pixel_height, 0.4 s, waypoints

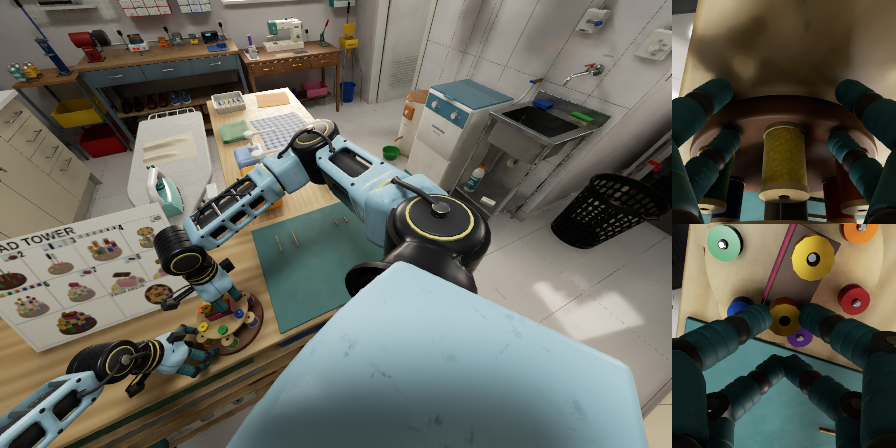R -271 552 215, 0 100 1, -73 0 69, 13, tips 19 -14 130, 19 15 131, -19 5 130, -19 -5 130. L -352 658 123, 21 94 28, -81 0 59, 60, tips 19 38 131, 19 -38 131, -19 -37 131, -19 38 131. Base. Head -60 50. Camera 684, 0 77 64, 100 0 0

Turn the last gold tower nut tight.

R228297132500526500487t499525487i500462474m500466472r500534472 L201347020499500501501t500500500i500500500m500498501r500506501 B500500500 E500500
